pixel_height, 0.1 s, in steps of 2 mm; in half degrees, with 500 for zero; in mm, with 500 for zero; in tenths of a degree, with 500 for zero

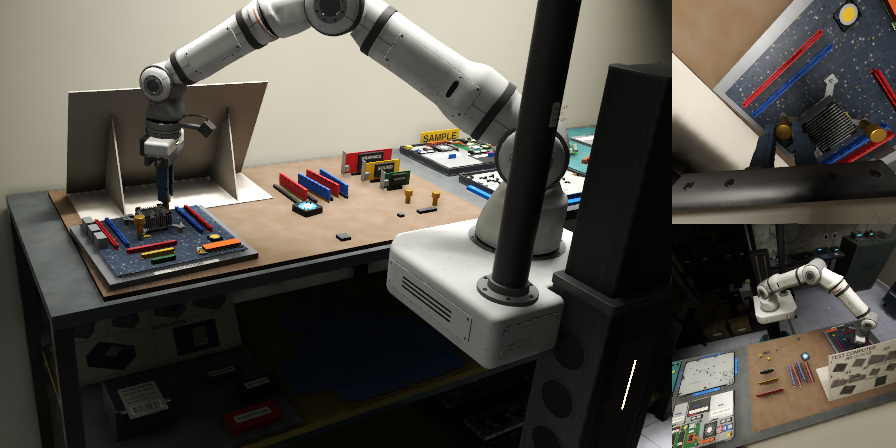R -313 493 1273, -3 100 1, -6 1 -100, 18. Base. Camera 1430, 2 39 92, 100 -6 0

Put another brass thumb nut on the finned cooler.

R164192468500500499515 B500500500
